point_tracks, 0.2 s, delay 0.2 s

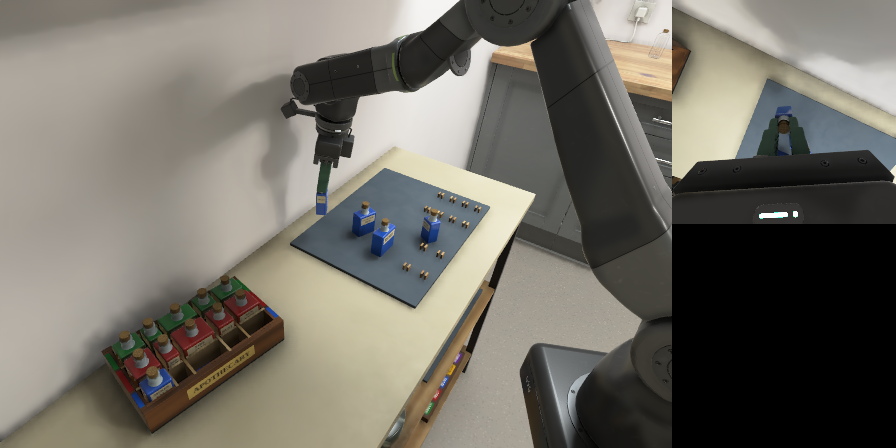R -27 -84 914, -16 78 61, 9 -60 79, 14. Base. Camera 638, 4 -79 -61
0: (331.0, 129.8, 0.840)
1: (321.1, 186.7, 0.900)
2: (323.1, 177.9, 0.927)
base: (0.000, 0.000, 0.000)

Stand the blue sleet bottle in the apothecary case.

0: (303.8, 139.7, 0.757)
1: (296.7, 200.5, 0.820)
2: (296.4, 194.3, 0.836)
